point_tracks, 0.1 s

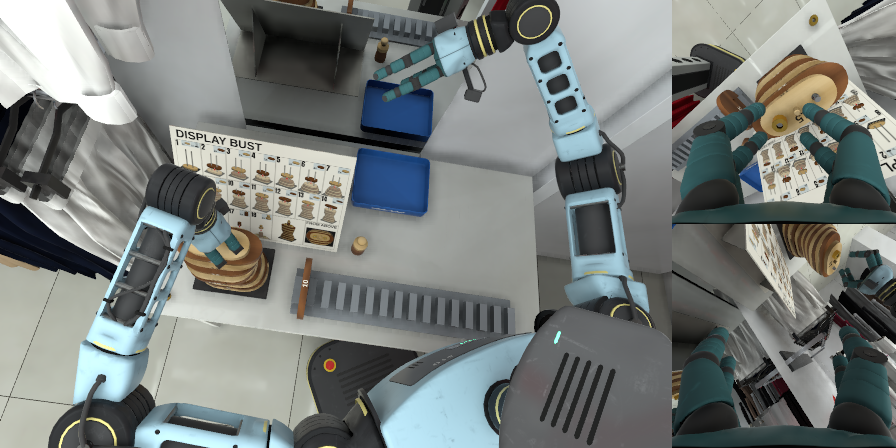R 105 -258 669, -83 23 51, -37 47 -80, 112, tips 19 -66 131, 19 66 131, -19 66 131, -19 -66 131. L -226 34 704, -11 33 94, -70 -69 17, 38, tips 18 27 131, 19 -27 131, -19 -27 131, -19 27 131. Base. Camera 1006, 9 -33 -94
0: (462.1, 45.6, 0.607)
1: (402.6, 71.8, 0.721)
2: (384.6, 84.1, 0.616)
3: (0.019, -0.066, 0.131)
4: (0.019, 0.066, 0.131)
5: (-0.019, 0.066, 0.131)
6: (-0.019, -0.066, 0.131)
10: (199.0, 219.4, 0.592)
11: (203.8, 230.6, 0.709)
12: (223.8, 252.2, 0.699)
13: (0.018, 0.027, 0.131)
14: (0.019, -0.027, 0.131)
15: (-0.019, -0.027, 0.131)
16: (-0.019, 0.027, 0.131)
base: (0.000, 0.000, 0.000)

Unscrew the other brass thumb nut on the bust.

0: (461.9, 45.6, 0.607)
1: (402.5, 71.8, 0.721)
2: (384.4, 84.2, 0.616)
10: (205.5, 222.4, 0.609)
11: (210.7, 232.5, 0.727)
12: (228.8, 255.0, 0.716)
13: (0.019, 0.027, 0.131)
16: (-0.019, 0.027, 0.132)
